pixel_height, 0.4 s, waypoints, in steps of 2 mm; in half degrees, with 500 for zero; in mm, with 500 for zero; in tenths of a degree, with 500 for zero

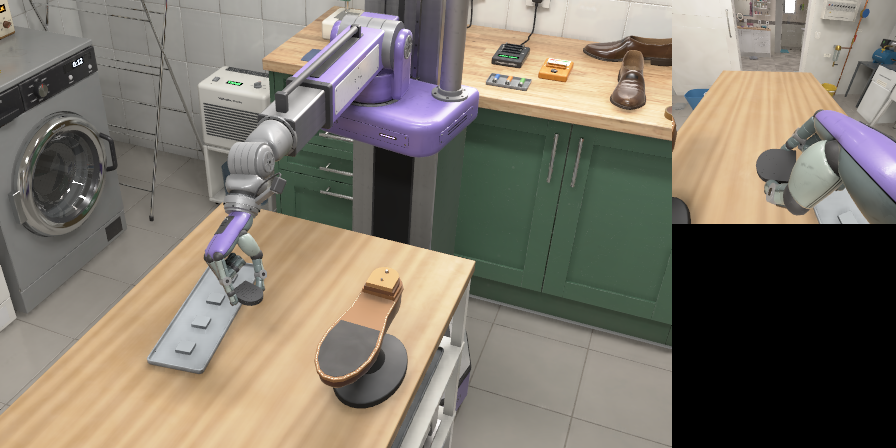R -158 827 1019, 36 84 -41, -76 0 -65, 18, tips 15 21 122, 16 75 123, 7 32 70, -8 28 64, -17 31 57. Base. Camera 1844, 0 56 83, 100 1 0

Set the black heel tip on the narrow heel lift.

R270284518499452499485t501513497i501488499m500500500r500500498l501499501 B500500500
